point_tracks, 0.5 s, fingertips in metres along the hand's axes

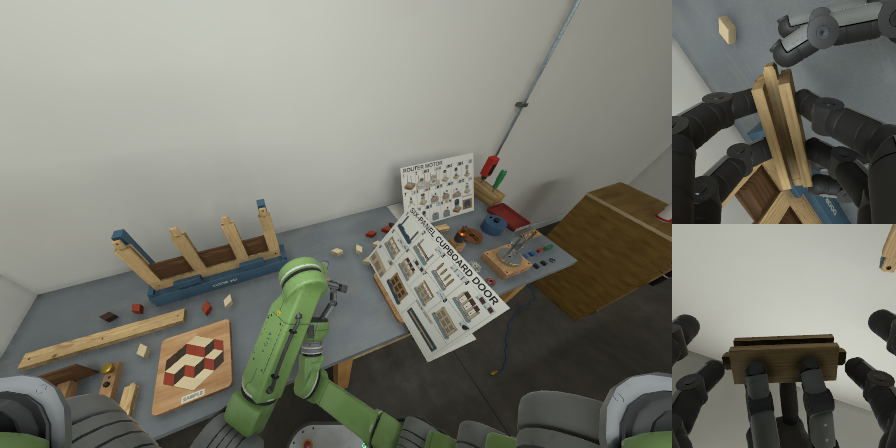R -67 187 698, 0 -96 29, -100 0 0, 109, tips 18 -62 147, 18 63 147, -18 52 148, -18 -52 149. L -61 161 682, 0 21 98, -27 94 -20, 16, tips 19 12 145, 18 -20 145, -18 -11 146, -18 21 145. Base. Head 0 45. Camera 831, 0 -71 -71
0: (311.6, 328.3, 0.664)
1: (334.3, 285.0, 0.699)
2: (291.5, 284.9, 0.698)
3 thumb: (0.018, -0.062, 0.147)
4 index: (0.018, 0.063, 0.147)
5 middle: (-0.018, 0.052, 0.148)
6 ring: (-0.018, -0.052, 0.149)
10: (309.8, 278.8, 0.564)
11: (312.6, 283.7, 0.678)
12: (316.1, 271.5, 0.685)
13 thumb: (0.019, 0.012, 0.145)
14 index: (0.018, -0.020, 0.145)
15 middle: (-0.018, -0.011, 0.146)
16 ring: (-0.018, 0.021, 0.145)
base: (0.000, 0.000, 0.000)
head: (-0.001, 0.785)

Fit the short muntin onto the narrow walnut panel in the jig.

0: (322.6, 336.9, 0.615)
1: (356.6, 298.5, 0.661)
2: (313.1, 285.2, 0.661)
5 middle: (-0.018, 0.062, 0.146)
6 ring: (-0.018, -0.062, 0.147)
10: (301.2, 249.3, 0.552)
11: (305.1, 257.4, 0.667)
12: (306.9, 250.1, 0.672)
13 thumb: (0.018, -0.011, 0.132)
14 index: (0.018, 0.013, 0.128)
15 middle: (-0.018, 0.024, 0.123)
16 ring: (-0.018, -0.013, 0.128)
